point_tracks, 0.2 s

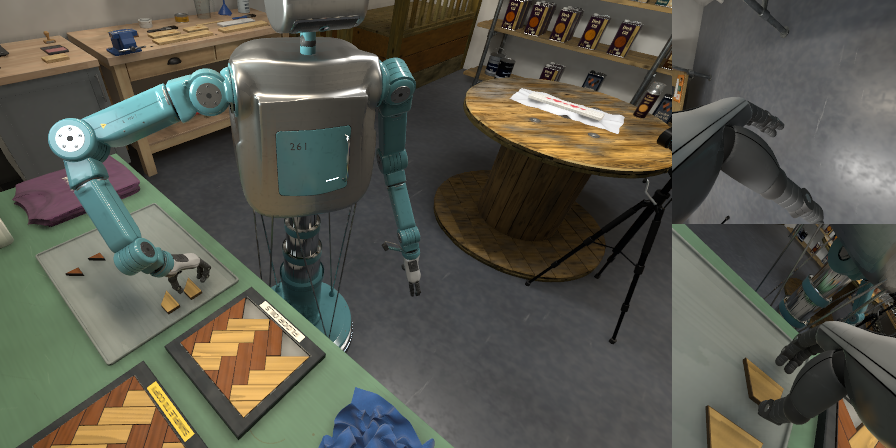R -407 165 1038, -7 75 66, 68 -45 58, 48, tips 15 16 125, 24 78 125, 6 79 126. L 284 218 1454, 7 43 90, -26 -86 43, 96, tips 15 12 123, 21 -106 124, 4 -106 125. Base. Camera 1680, 7 -75 -66
0: (180.7, 252.2, 0.958)
1: (178.4, 288.7, 1.018)
2: (200.3, 275.6, 1.057)
3: (0.015, 0.016, 0.125)
4: (0.024, 0.078, 0.125)
5: (0.006, 0.079, 0.126)
10: (411.3, 269.0, 1.345)
11: (402.6, 265.2, 1.478)
12: (412.9, 292.7, 1.429)
13: (0.015, 0.012, 0.123)
14: (0.021, -0.106, 0.124)
15: (0.004, -0.106, 0.125)
base: (0.000, 0.000, 0.000)

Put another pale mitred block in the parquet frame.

0: (181.7, 256.7, 0.968)
1: (179.3, 292.6, 1.028)
2: (201.0, 279.4, 1.067)
5: (0.006, 0.079, 0.125)
10: (411.3, 269.1, 1.345)
11: (402.6, 265.2, 1.479)
12: (412.9, 292.7, 1.429)
